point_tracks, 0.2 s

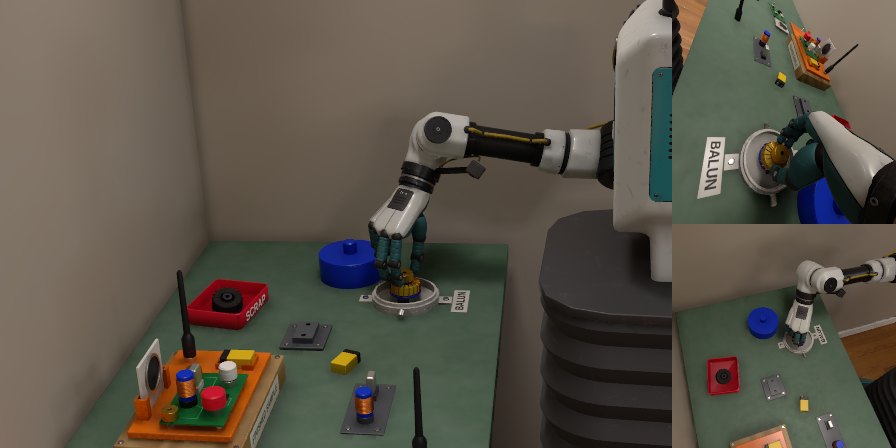R 114 79 1844, 7 92 38, -66 32 -67, 34, tips 15 22 124, 24 71 125, 6 72 125, -10 40 66, -21 39 59. Base. Camera 827, -6 -92 -38
0: (400.8, 203.2, 1.799)
1: (414.2, 265.2, 1.863)
2: (393.7, 276.8, 1.826)
3: (0.015, 0.022, 0.124)
4: (0.024, 0.071, 0.125)
5: (0.006, 0.072, 0.125)
6: (-0.010, 0.040, 0.066)
7: (-0.021, 0.039, 0.059)
base: (0.000, 0.000, 0.000)

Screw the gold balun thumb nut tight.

0: (400.1, 203.0, 1.799)
1: (407.2, 264.4, 1.867)
2: (398.7, 277.5, 1.821)
3: (0.015, 0.025, 0.124)
4: (0.024, 0.069, 0.125)
5: (0.006, 0.070, 0.125)
7: (-0.021, 0.039, 0.060)
